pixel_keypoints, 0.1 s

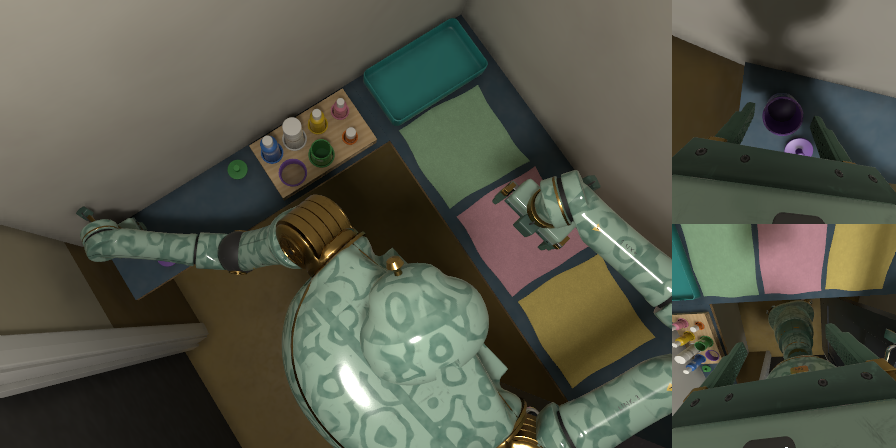R 350 -5 1076, -1 16 99, 68 72 -11, 110. L -516 33 1410, -12 -1 99, 84 -53 9, 78. Base. Camera 1472, 1 -16 -99

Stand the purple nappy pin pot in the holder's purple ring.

R707478500 L281522511310504510276535510
